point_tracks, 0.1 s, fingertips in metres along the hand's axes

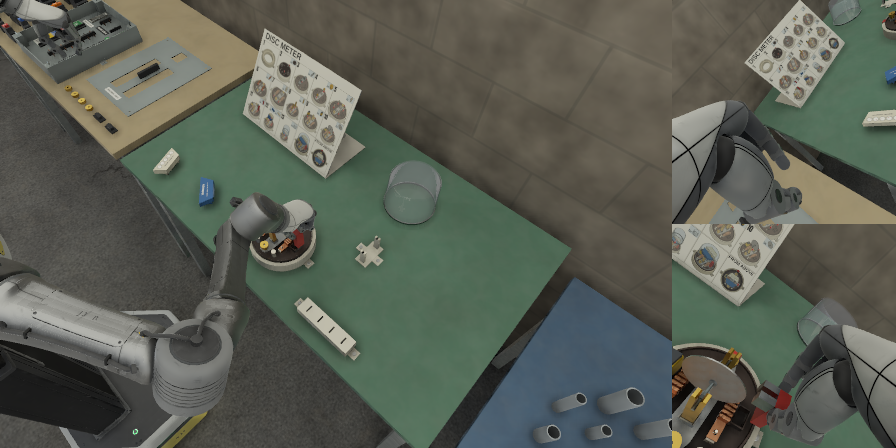R -100 18 1061, -1 54 84, 70 -60 39, 8, tips 16 34 134, 17 66 135, 7 48 68, -11 47 60. L -756 -489 1171, -1 54 84, -96 24 -16, 12, tips 15 -31 134, 16 -71 135, 7 -47 80, -11 -43 71. Base. Camera 1044, 1 -54 -84
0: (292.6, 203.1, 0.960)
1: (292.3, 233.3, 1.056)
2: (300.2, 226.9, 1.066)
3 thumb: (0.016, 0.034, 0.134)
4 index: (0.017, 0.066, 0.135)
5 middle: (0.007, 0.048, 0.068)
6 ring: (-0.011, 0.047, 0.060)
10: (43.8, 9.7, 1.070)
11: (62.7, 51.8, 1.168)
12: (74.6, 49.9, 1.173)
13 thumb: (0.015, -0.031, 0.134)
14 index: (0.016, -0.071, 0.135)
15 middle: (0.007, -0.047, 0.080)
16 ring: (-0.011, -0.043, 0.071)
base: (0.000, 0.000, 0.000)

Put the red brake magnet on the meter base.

0: (293.2, 207.1, 0.973)
1: (293.8, 235.6, 1.071)
2: (299.5, 231.0, 1.078)
3 thumb: (0.016, 0.050, 0.129)
4 index: (0.019, 0.051, 0.130)
6 ring: (-0.011, 0.046, 0.060)
10: (43.8, 9.7, 1.069)
11: (62.7, 51.8, 1.168)
12: (74.6, 49.9, 1.173)
13 thumb: (0.015, -0.032, 0.134)
